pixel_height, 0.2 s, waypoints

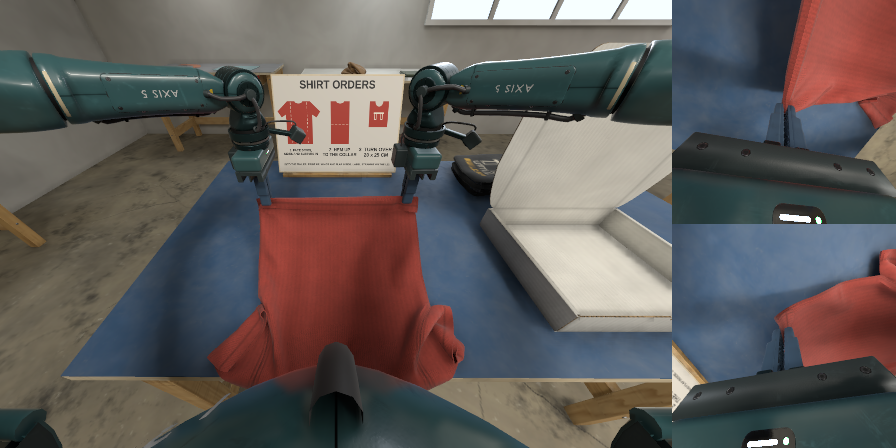R 156 285 408, 0 100 0, 0 0 -100, 4. L -154 289 406, 0 100 -1, 0 -1 -100, 3. Base. Head 0 42. Camera 426, 0 67 74, 100 0 0

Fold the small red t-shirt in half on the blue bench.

R403197125500500500498 L268199121500500500497 B500500500
